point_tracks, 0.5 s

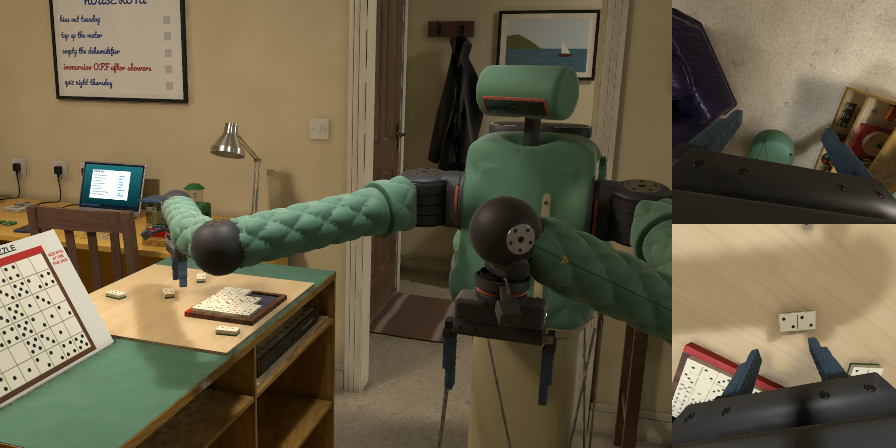R -435 153 1966, -1 98 22, -44 -20 87, 66. L 209 212 925, -1 98 22, -93 -9 35, 110. Base. Camera 652, 1 -98 -22
0: (177.1, 236.0, 1.940)
1: (182.7, 282.1, 1.928)
2: (175.0, 273.9, 2.003)
10: (500.0, 297.9, 0.898)
11: (445.7, 377.0, 0.948)
12: (546.1, 393.6, 0.902)
base: (0.000, 0.000, 0.000)

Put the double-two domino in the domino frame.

0: (165.6, 240.1, 1.953)
1: (168.9, 286.1, 1.940)
2: (165.9, 277.2, 2.019)
10: (500.7, 298.1, 0.898)
11: (446.2, 377.1, 0.947)
12: (546.7, 393.8, 0.902)
